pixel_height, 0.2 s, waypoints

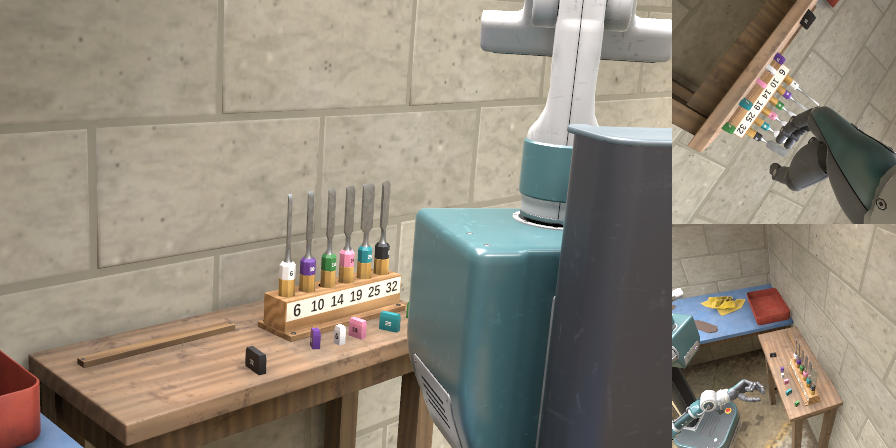R 235 402 1265, -10 1 99, -99 0 -10, 28, tips 15 25 124, 24 68 125, 6 68 125, -10 40 66, -22 39 60. Base. Camera 502, 1 24 97, 100 -5 0

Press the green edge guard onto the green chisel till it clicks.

R468292093489491496499t500500500i500499500m500500501r500500500l500500500 B500500500
